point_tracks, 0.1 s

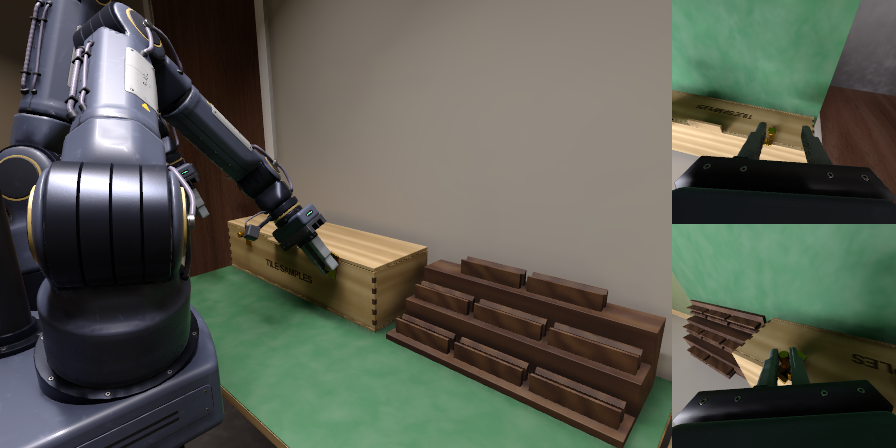R -17 84 821, 61 79 8, -56 36 74, 15. L -342 -28 1012, 39 85 35, -67 0 74, 50. Base. Camera 412, -3 -97 -25
0: (289.7, 217.6, 0.811)
1: (331.6, 262.1, 0.808)
2: (322.1, 267.0, 0.833)
10: (171.7, 168.3, 0.970)
11: (191.4, 212.1, 1.038)
12: (203.2, 211.5, 0.986)
base: (0.000, 0.000, 0.000)

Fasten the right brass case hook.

0: (288.9, 218.0, 0.814)
1: (330.3, 262.4, 0.811)
2: (322.0, 267.0, 0.833)
10: (171.7, 168.3, 0.970)
11: (191.4, 212.1, 1.038)
12: (203.2, 211.5, 0.987)
